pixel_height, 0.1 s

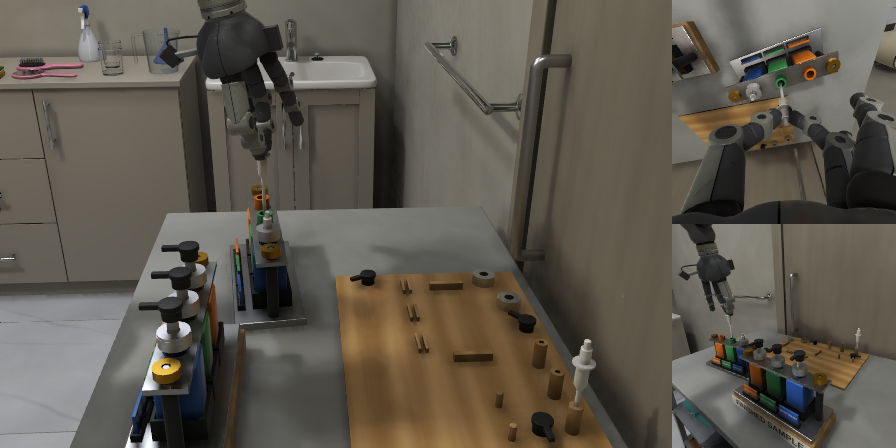R -108 302 938, 21 98 4, 18 -8 98, 6, tips 0 -14 175, 30 95 176, 0 15 177, -30 94 176. Camera 537, 0 42 91, 100 0 0

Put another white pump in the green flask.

R259151218502499500494t500510496i500500500m500484494r500500500
